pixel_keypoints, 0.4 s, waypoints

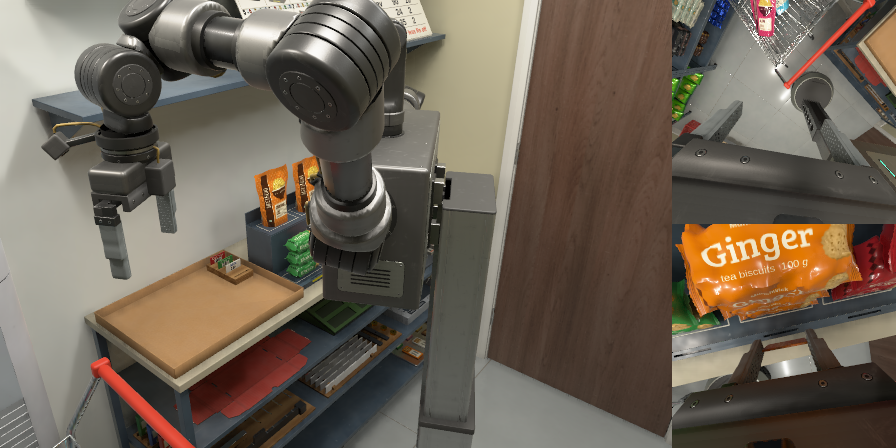R 46 70 1874, -18 69 70, 63 -47 62, 59. L -241 26 722, 0 89 45, 21 -44 87, 110. Base. Camera 1822, 0 -89 -45

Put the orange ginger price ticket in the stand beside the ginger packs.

R520494501507538505518525498 L296396499 B500500500
